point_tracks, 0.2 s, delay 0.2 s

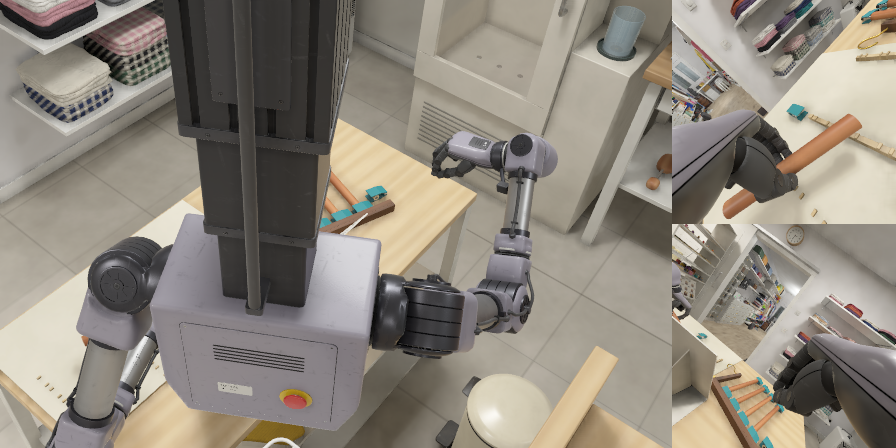R 225 -115 1623, -49 41 77, -74 -67 -11, 0, tips 15 41 124, 21 51 125, 5 49 125, -12 41 60, -27 39 55. L -450 208 1630, -5 69 72, 53 63 -56, 18, tips 15 -30 124, 22 -63 125, 5 -63 125, -12 -43 56, -28 -39 51. Base. Camera 2231, 5 -68 -73
0: (472.2, 143.7, 1.530)
1: (441.0, 173.6, 1.624)
2: (434.4, 167.4, 1.621)
3: (0.015, 0.041, 0.124)
4: (0.021, 0.051, 0.125)
5: (0.005, 0.049, 0.125)
6: (-0.012, 0.041, 0.060)
7: (-0.027, 0.039, 0.055)
10: (122.3, 283.5, 1.543)
11: (134.0, 323.9, 1.619)
12: (127.4, 311.6, 1.641)
13: (0.015, -0.030, 0.124)
14: (0.022, -0.063, 0.125)
15: (0.005, -0.063, 0.125)
16: (-0.012, -0.043, 0.056)
17: (-0.028, -0.039, 0.051)
base: (0.000, 0.000, 0.000)

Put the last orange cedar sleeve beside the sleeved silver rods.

0: (472.2, 143.7, 1.530)
1: (440.9, 173.6, 1.624)
2: (434.3, 167.4, 1.621)
3: (0.015, 0.044, 0.123)
4: (0.021, 0.049, 0.124)
10: (125.5, 254.5, 1.595)
11: (134.5, 292.6, 1.675)
12: (132.4, 285.2, 1.689)
13: (0.016, -0.043, 0.120)
14: (0.021, -0.056, 0.123)
15: (0.005, -0.057, 0.123)
17: (-0.027, -0.040, 0.051)
